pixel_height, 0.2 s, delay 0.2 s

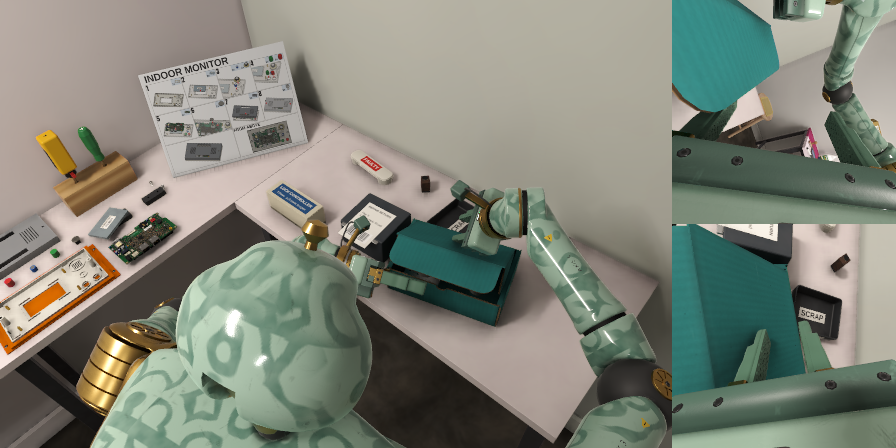R 171 745 645, -29 78 56, 41 -43 81, 34. L 69 731 505, 94 12 -33, -11 -81 -58, 100. Base. Camera 891, -8 74 67, 99 11 0

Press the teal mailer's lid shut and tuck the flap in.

R462228145500500500501 L416299158531518507500 B500500500
